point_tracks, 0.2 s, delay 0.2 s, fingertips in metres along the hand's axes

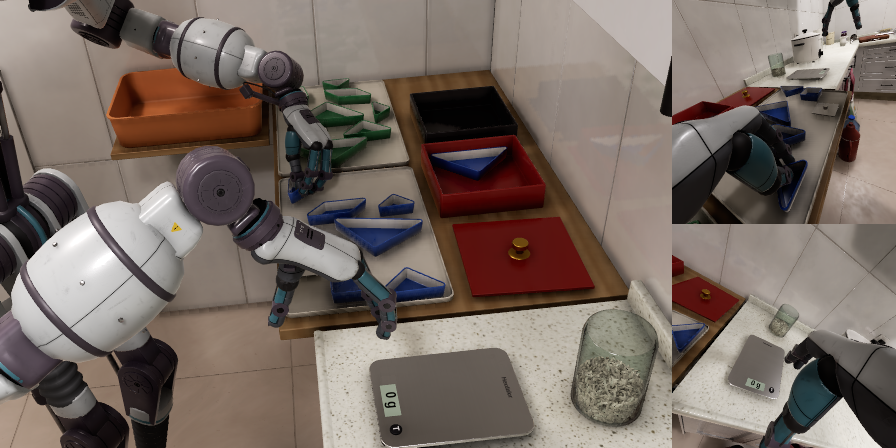R -9 124 969, 6 81 58, 99 1 -12, 119, tips 21 -14 152, 30 130 154, 6 130 155. L -66 -80 1547, -10 96 27, -76 -25 61, 0, tips 22 -47 152, 33 -66 154, 9 -66 154. Base. Camera 864, -6 -81 -58
0: (322.1, 244.3, 0.899)
1: (276.9, 315.2, 0.977)
2: (381.0, 317.7, 0.960)
3 thumb: (0.021, -0.014, 0.152)
4 index: (0.030, 0.130, 0.154)
5 middle: (0.006, 0.130, 0.155)
10: (308.6, 128.8, 1.514)
11: (300.2, 184.1, 1.553)
12: (307.1, 186.1, 1.541)
13 thumb: (0.022, -0.047, 0.152)
14 index: (0.033, -0.066, 0.154)
15 middle: (0.009, -0.066, 0.154)
base: (0.000, 0.000, 0.000)

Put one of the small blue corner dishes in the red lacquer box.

0: (322.1, 244.1, 0.899)
1: (276.8, 315.1, 0.976)
2: (381.0, 317.6, 0.960)
10: (317.7, 102.4, 1.480)
11: (310.4, 160.2, 1.516)
12: (318.1, 161.7, 1.505)
13 thumb: (0.023, -0.055, 0.150)
14 index: (0.032, -0.063, 0.153)
15 middle: (0.009, -0.062, 0.153)
